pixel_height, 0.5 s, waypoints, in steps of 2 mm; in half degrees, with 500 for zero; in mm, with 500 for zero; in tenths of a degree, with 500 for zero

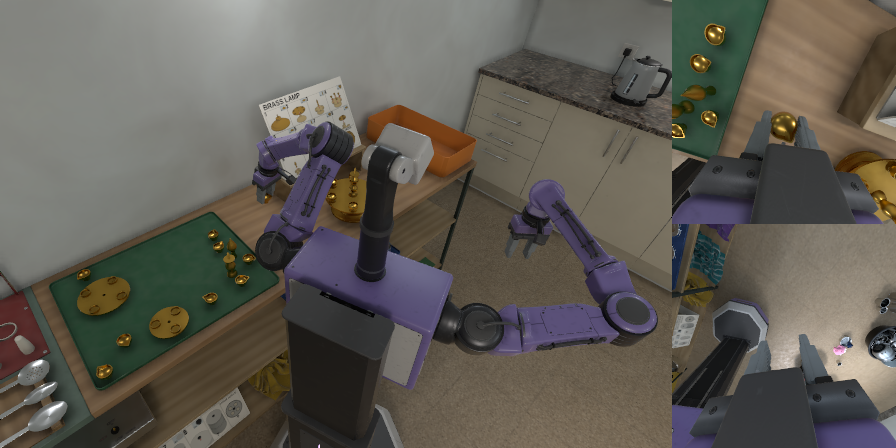R 556 803 797, 0 100 0, 100 0 -3, 42. L -217 873 1110, -17 98 12, 57 0 82, 36. Base. Camera 1832, 3 67 74, 100 -4 0

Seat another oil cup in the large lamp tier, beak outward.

R517251515500500500500 L327189478500543499465 B500500500
